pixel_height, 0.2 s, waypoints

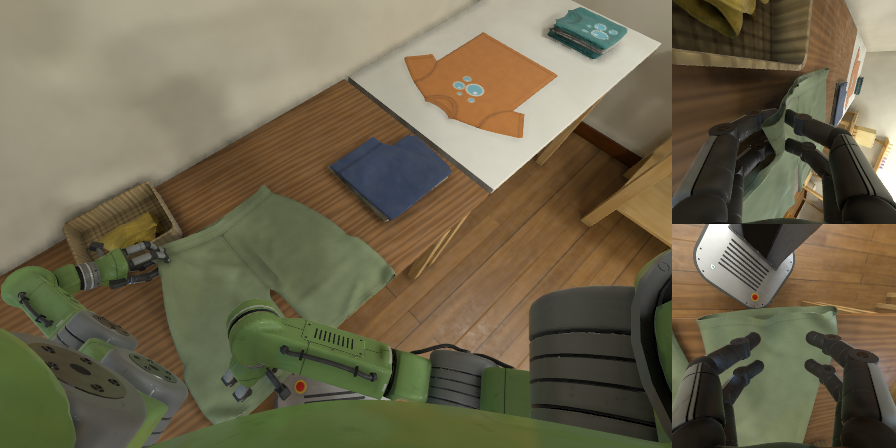R -167 753 45, -19 97 -17, -69 -25 -67, 50, tips 19 -33 146, 18 33 147, -18 33 147, -18 -33 147. L -444 785 320, 61 60 52, 47 -80 37, 0, tips 18 4 144, 18 -12 144, -18 -8 141, -18 7 140. Base. Head -5 62. Camera 856, 0 88 47, 100 0 0

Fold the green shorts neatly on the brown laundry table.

R238384091501500499500i500500500m500500500r500500500 L163256072500500500500t501487492i500514493m500513494r500488494 B500500500
